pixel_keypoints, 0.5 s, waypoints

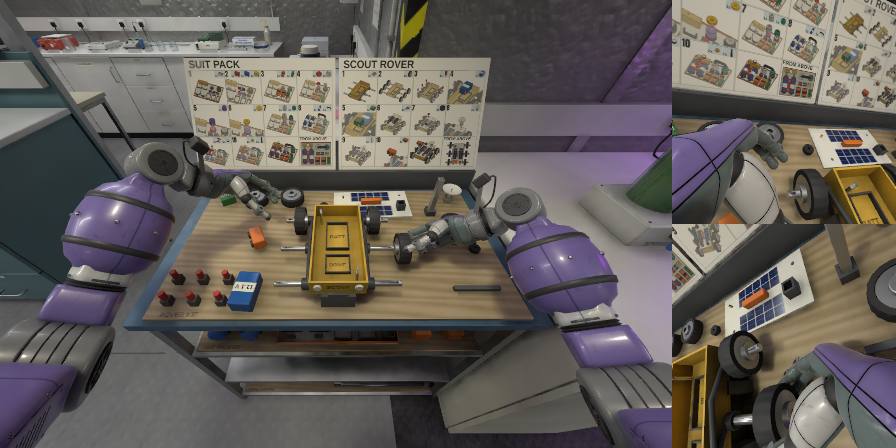R 155 50 547, -89 45 1, 1 0 100, 63, tips 15 9 125, 24 86 126, 6 87 125, -10 43 56. L -150 -43 558, 73 59 35, 1 50 -86, 76, tips 15 -1 124, 24 -92 126, 7 -92 125, -10 -41 66. Base. Head 0 45. Camera 1322, 0 -71 -70

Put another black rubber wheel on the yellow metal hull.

R610496499566533515559529487t502519499i499490500m500491499r500500500 L388419500t500501500i500499500m500499500r500500500 B500500500
